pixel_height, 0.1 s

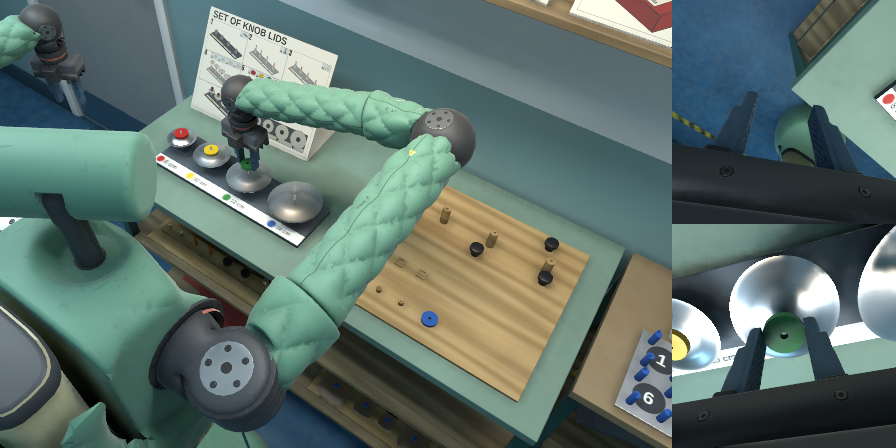R -184 1017 1036, 0 100 0, 82 0 -57, 36. L -644 942 1173, 0 100 0, 99 0 -10, 48. Base. Camera 1124, 3 77 64, 100 -4 0

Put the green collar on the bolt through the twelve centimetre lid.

R247161103500500500490 L069097181 B500500500
